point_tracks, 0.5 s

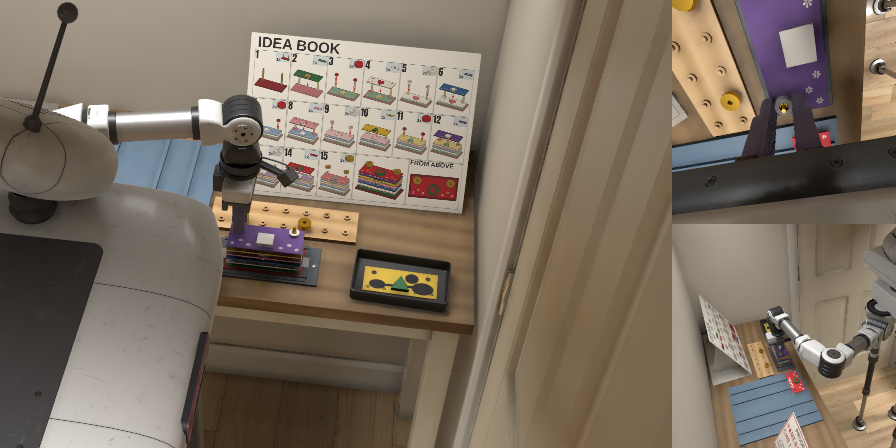R -167 -5 1946, -7 72 69, -9 68 -72, 17. Base. Camera 1434, 7 -72 -69
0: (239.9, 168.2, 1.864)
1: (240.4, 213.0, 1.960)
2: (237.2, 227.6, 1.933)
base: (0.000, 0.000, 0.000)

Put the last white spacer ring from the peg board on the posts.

0: (239.8, 170.4, 1.867)
1: (240.8, 212.9, 1.967)
2: (236.7, 231.8, 1.932)
